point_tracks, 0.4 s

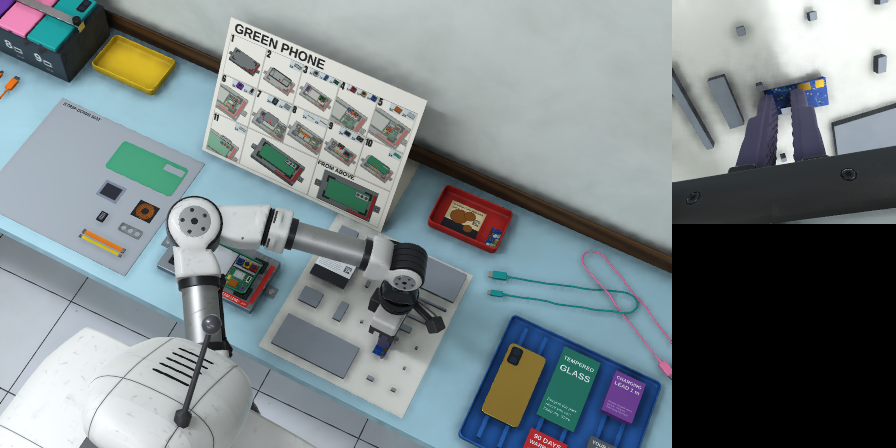R 94 212 1747, -12 63 77, -45 66 -60, 13. Base. Camera 1627, 4 -50 -86
0: (395.8, 300.0, 1.654)
1: (388.9, 329.7, 1.756)
2: (381.6, 342.5, 1.737)
base: (0.000, 0.000, 0.000)

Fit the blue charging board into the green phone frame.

0: (395.8, 300.0, 1.654)
1: (388.4, 330.5, 1.755)
2: (382.0, 341.7, 1.738)
